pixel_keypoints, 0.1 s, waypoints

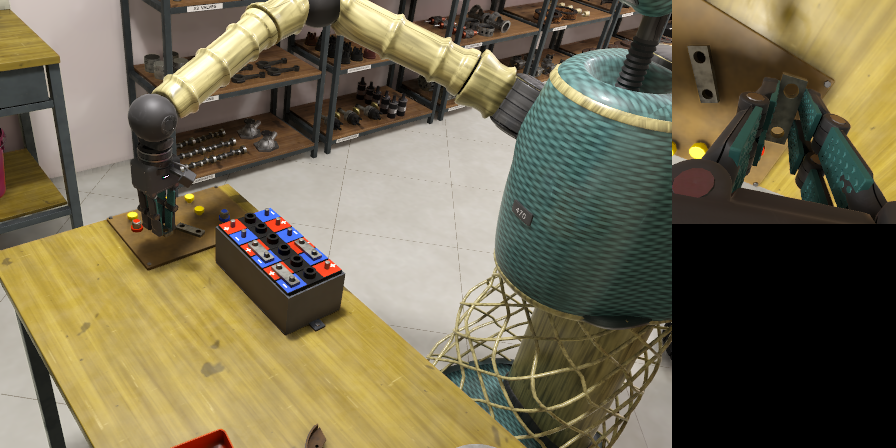R -362 -7 1271, -12 81 57, -61 40 -69, 20. Base. Camera 835, 11 -81 -57

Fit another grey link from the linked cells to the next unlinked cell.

R335395483342470479334476489 B500500500
